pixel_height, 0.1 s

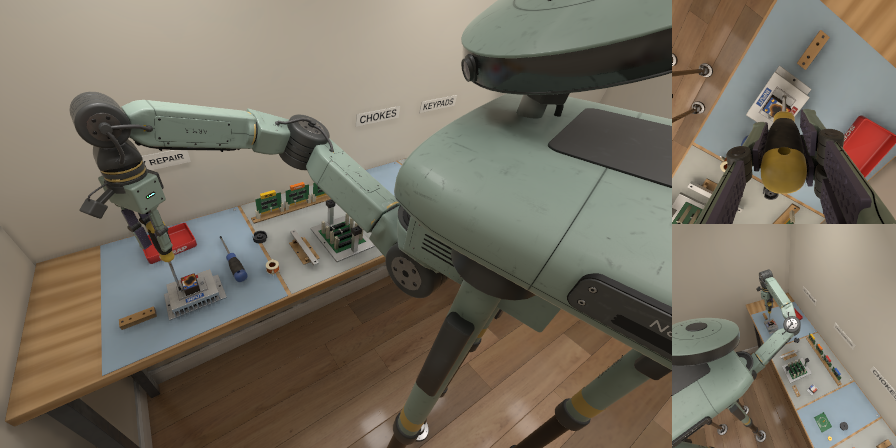R -351 433 462, 0 100 0, -91 0 41, 31. Base. Camera 637, 2 64 77, 100 -3 0

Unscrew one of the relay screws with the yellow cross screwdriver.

R156238203500443500469 B500500500
